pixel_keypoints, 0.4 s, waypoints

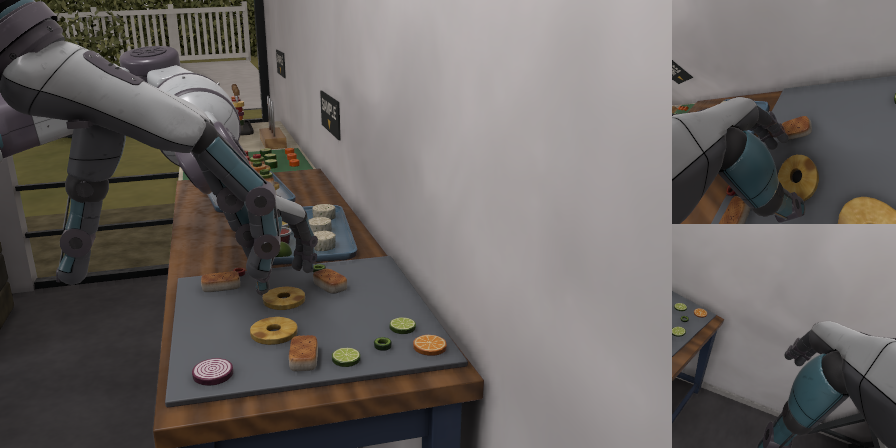R -133 25 502, 5 94 33, 99 -8 7, 119, tips 21 -14 152, 30 130 154, 6 130 155. L -89 81 1094, 3 94 34, -57 30 -76, 84, tips 21 -6 153, 34 -110 155, 9 -110 155. Camera 496, -3 -94 -33

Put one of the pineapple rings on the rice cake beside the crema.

R308315499t500500500i500500500 L445500511431614513466582509t500500500i500500500m500500500
